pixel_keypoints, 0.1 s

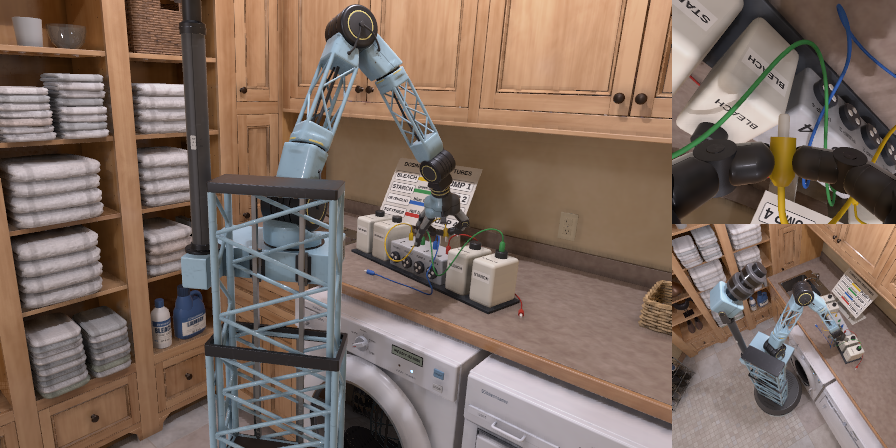R 370 34 1681, 23 75 62, -96 7 27, 10, tips 0 -19 157, 30 95 177, 0 15 159, -30 96 176. Base. Camera 1669, 2 -96 -27

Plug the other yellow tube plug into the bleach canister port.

R617465509622502515616502514t500513492i500500500m500477486r500500500 B500500500
